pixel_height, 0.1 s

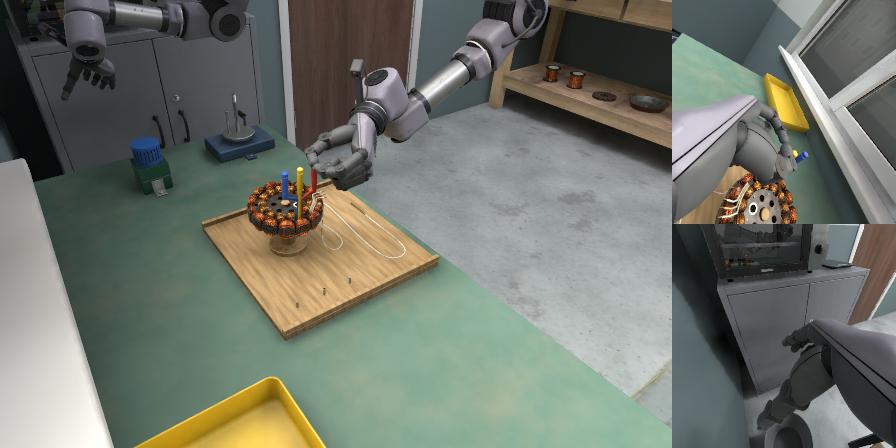R -635 414 1153, -57 82 6, 10 0 99, 96, tips 15 -12 123, 26 105 124, 5 106 125, -16 106 122, -40 102 103. L -39 361 640, -87 27 -42, -47 -17 87, 0, tips 21 -39 107, 22 -55 109, 5 -44 74, -11 -40 66, -27 -38 60. Base. Camera 556, 0 58 81, 100 0 0

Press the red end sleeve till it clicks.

R078085142500500500500i500500500r500500500 L309172189500500500501t487506503i500500500m500500500r500500500l500500500 B500500500
